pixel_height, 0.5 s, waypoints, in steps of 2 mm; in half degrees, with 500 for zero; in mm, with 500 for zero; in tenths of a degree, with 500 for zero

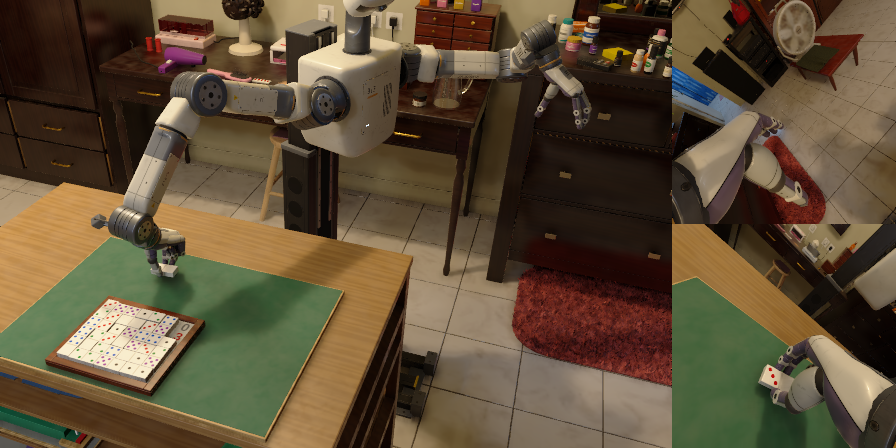R -397 947 1247, 1 100 3, 32 -4 95, 25, tips 15 24 124, 25 63 126, 7 64 125, -10 40 61, -21 40 55. L 611 704 1602, 0 100 0, -80 0 60, 96, tips 15 12 123, 21 -106 124, 4 -106 125, -13 -107 122, -28 -104 102. Base. Camera 1814, 1 55 84, 100 -2 0

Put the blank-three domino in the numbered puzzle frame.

R168270447500456501485t501512497i499493498m500496499r500501496l500501497 L559117555 B500500500
